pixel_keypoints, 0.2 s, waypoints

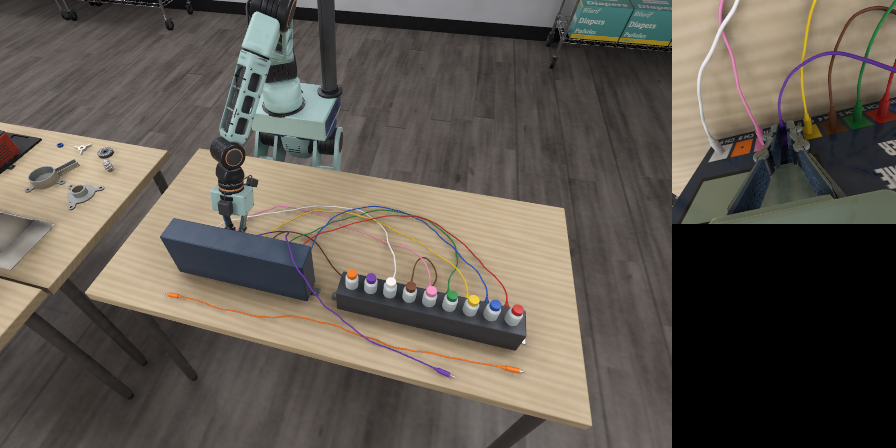R -279 60 1120, -5 84 55, 97 18 -18, 11. Base. Camera 936, -3 -66 -75

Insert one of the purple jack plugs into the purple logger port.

R398474500395527500408531499 B500500500
